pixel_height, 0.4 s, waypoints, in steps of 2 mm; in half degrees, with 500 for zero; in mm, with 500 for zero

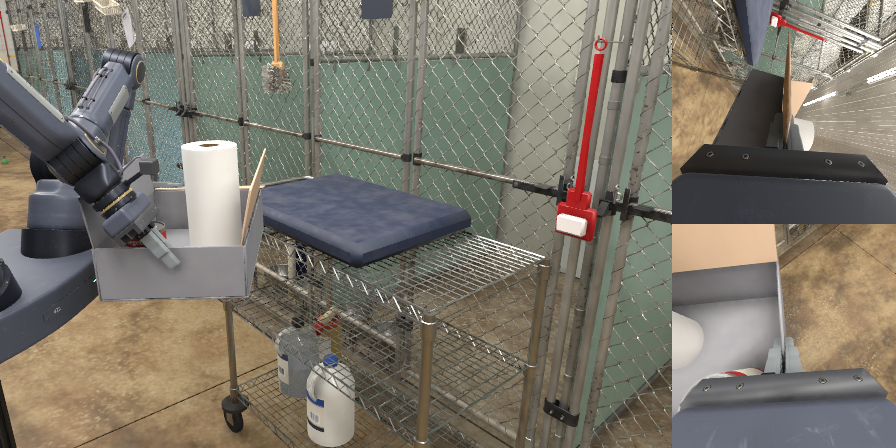R -283 355 843, 60 80 3, 6 0 -100, 4. L -397 344 1268, 94 -8 -32, -1 -98 21, 3. Camera 1371, 0 33 95, 100 0 0

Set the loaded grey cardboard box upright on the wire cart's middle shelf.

R176309460501500500496 L179225465501501500497
